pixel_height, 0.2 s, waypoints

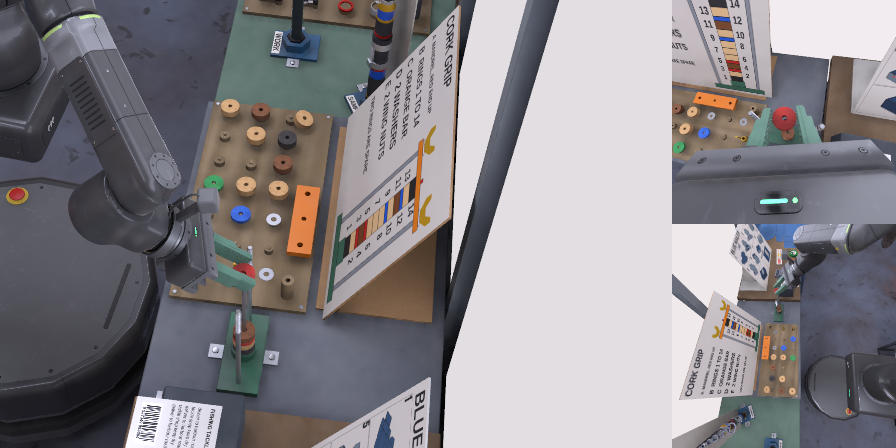R -40 1191 832, 70 70 11, 16 0 -99, 31. Base. Camera 1402, 6 79 61, 100 -7 0

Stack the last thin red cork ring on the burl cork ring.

R242273201500500500496 B500500500
